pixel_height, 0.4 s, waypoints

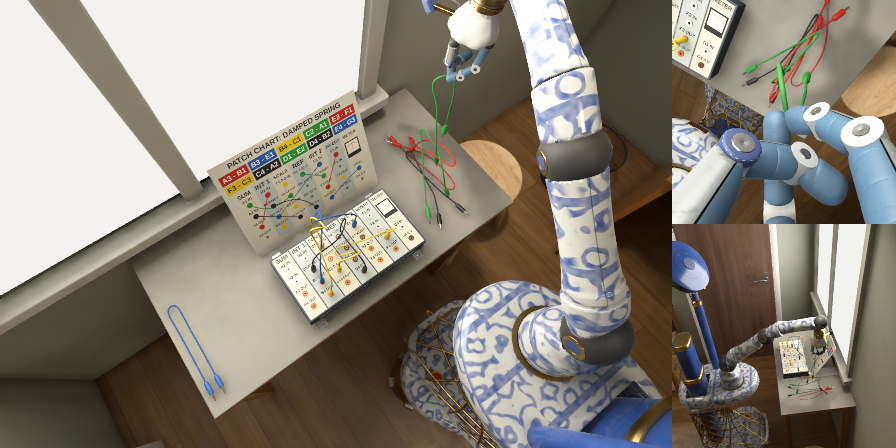R 236 638 580, -14 99 -10, 81 17 56, 11, tips 0 28 102, 2 7 144, -4 -3 144. Base. Camera 995, 1 93 37, 100 -1 0

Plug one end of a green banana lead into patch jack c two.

R456081367500500501498t500500500i502495500m501506500 B500500500
